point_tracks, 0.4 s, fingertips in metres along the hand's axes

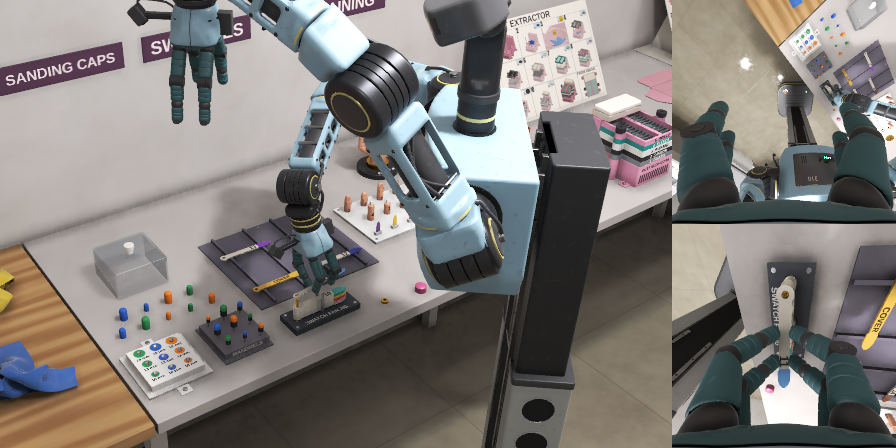R -33 114 1806, 17 84 52, -58 -34 74, 7, tips 19 -11 131, 19 12 131, -19 12 131, -19 -11 131. L -190 -183 1264, -3 84 55, 8 -54 84, 112, tips 19 66 131, 19 -66 131, -19 -66 131, -19 66 131. Base. Camera 1168, 3 -84 -55
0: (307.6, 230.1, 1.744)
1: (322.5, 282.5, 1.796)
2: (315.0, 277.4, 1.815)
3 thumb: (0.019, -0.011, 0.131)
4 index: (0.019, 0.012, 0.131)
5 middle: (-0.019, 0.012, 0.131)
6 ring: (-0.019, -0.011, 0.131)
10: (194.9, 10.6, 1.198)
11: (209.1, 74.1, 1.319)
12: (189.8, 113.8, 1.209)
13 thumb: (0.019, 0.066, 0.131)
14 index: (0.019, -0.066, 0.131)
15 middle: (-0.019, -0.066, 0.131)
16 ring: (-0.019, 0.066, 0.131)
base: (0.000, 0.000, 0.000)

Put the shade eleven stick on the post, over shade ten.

0: (310.1, 236.6, 1.750)
1: (320.8, 288.4, 1.805)
2: (315.3, 284.1, 1.820)
3 thumb: (0.019, -0.001, 0.126)
4 index: (0.019, -0.005, 0.124)
5 middle: (-0.019, -0.004, 0.124)
6 ring: (-0.019, 0.003, 0.124)
10: (194.9, 10.7, 1.198)
11: (209.1, 74.2, 1.319)
12: (189.7, 113.9, 1.209)
